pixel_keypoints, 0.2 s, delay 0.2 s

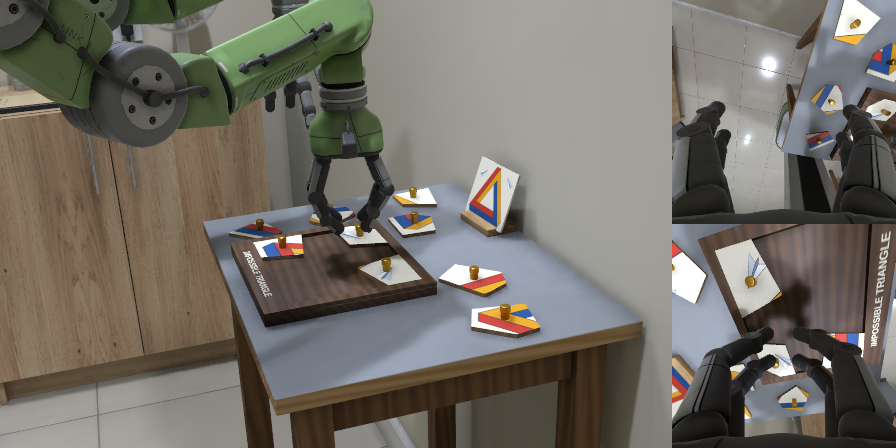R 19 -8 1088, 6 92 38, -100 9 -5, 20, tips 19 -18 147, 18 18 147, -18 18 147, -18 -18 147. L -57 -179 1307, 6 93 37, 48 30 -83, 126, tips 18 74 147, 18 -74 147, -18 -74 147, -18 74 147. Base. Camera 462, -6 -93 -37

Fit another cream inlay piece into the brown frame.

R594369454610501463581512448t500499500i500500500m500500500r500500500 L457215500485343500444318500 B500500500
